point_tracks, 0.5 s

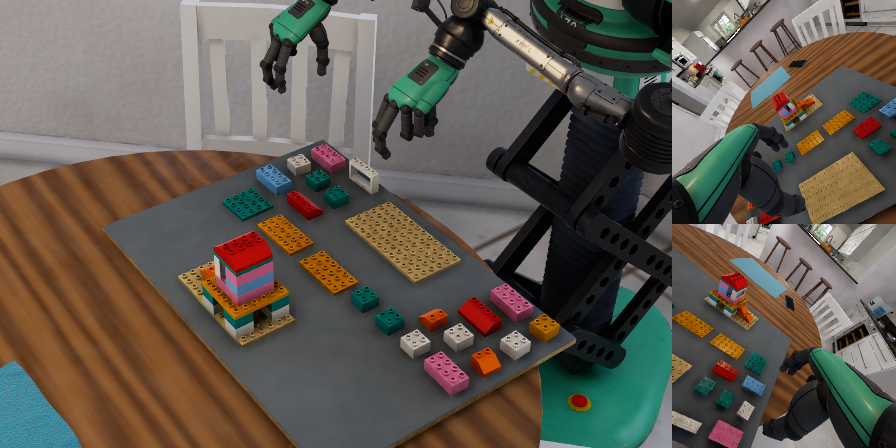R -62 -250 1853, -1 79 61, -81 35 -46, 73, tips 15 2 124, 24 88 126, 6 92 125, -10 40 66, -22 39 59. L 108 -131 1673, -1 79 62, 81 -35 46, 73, tips 15 -2 124, 24 -88 126, 6 -92 125, -10 -40 66, -21 -39 60. Base. Camera 1162, 1 -79 -62
0: (297.6, 11.1, 1.780)
1: (321.0, 67.6, 1.875)
2: (275.4, 83.4, 1.832)
3: (0.015, 0.002, 0.124)
4: (0.024, 0.088, 0.126)
5: (0.006, 0.092, 0.125)
6: (-0.010, 0.040, 0.066)
7: (-0.022, 0.039, 0.059)
10: (409.2, 69.2, 1.599)
11: (428.8, 128.1, 1.695)
12: (381.0, 147.4, 1.652)
13: (0.015, -0.002, 0.124)
14: (0.024, -0.088, 0.126)
15: (0.006, -0.092, 0.125)
16: (-0.010, -0.040, 0.066)
17: (-0.021, -0.039, 0.060)
base: (0.000, 0.000, 0.000)

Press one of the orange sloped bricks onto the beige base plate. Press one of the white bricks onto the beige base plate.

0: (297.8, 34.1, 1.808)
1: (314.1, 91.1, 1.896)
2: (282.3, 101.8, 1.867)
3: (0.015, 0.017, 0.124)
4: (0.024, 0.074, 0.126)
5: (0.006, 0.076, 0.125)
7: (-0.021, 0.039, 0.059)
10: (439.5, 124.2, 1.544)
11: (450.9, 185.3, 1.633)
12: (416.8, 199.7, 1.604)
13: (0.015, -0.017, 0.124)
14: (0.024, -0.074, 0.126)
15: (0.006, -0.076, 0.125)
17: (-0.020, -0.039, 0.061)
